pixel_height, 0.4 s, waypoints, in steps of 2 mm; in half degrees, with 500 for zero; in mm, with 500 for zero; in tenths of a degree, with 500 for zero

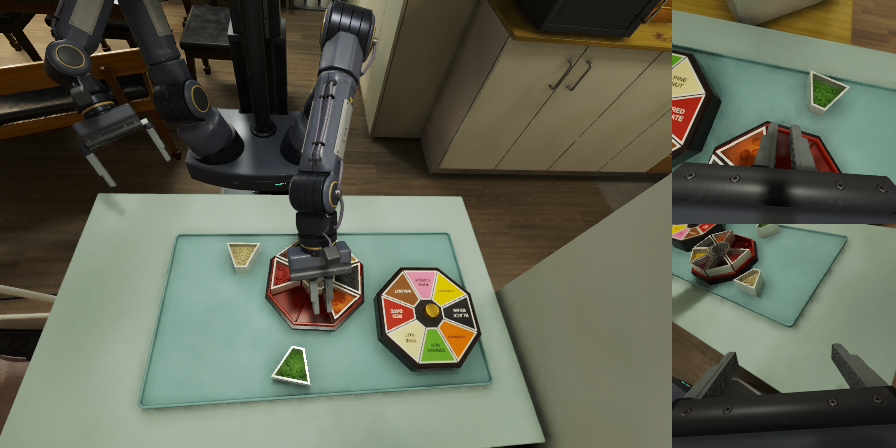R -371 567 476, 50 68 -54, -78 7 -62, 110. L 37 607 199, 12 78 -61, -98 0 -20, 14. Base. Camera 1479, 9 84 53, 99 -10 0

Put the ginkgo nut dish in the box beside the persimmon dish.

R138168456500500500500 L293339434500563501500 B500500500
